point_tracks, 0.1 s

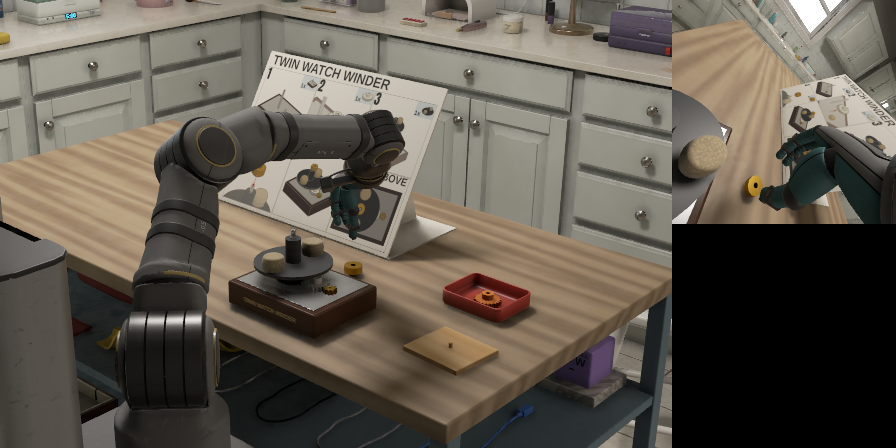R 18 1 1731, 3 89 46, -33 -43 84, 37, tips 13 14 105, 20 64 106, 6 64 105. Base. Camera 732, 0 -93 -37
0: (344.3, 153.7, 1.676)
1: (352.5, 231.7, 1.707)
2: (340.1, 216.1, 1.755)
3: (0.013, 0.014, 0.105)
4: (0.020, 0.064, 0.106)
5: (0.006, 0.064, 0.105)
base: (0.000, 0.000, 0.000)

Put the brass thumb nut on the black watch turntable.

0: (353.4, 168.1, 1.719)
1: (360.5, 245.6, 1.739)
2: (345.4, 232.7, 1.789)
